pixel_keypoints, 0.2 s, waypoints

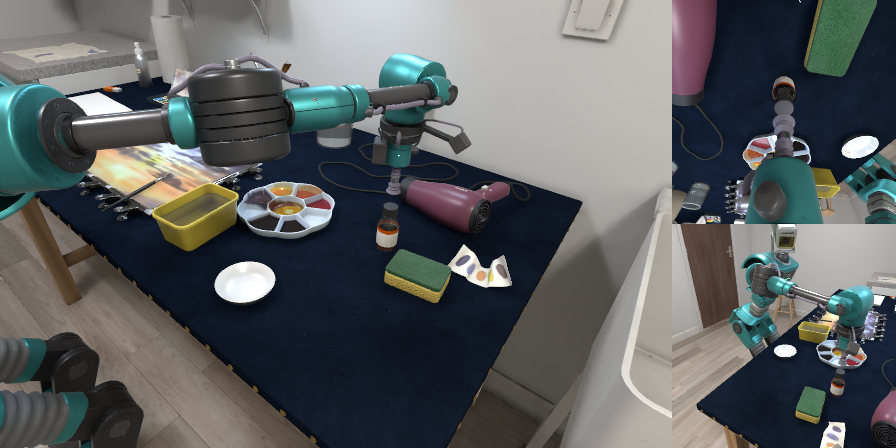R 98 -56 674, -4 82 57, -15 56 -82, 40. Camera 454, 3 -82 -57

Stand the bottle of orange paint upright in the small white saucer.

R564354505556441504555467504
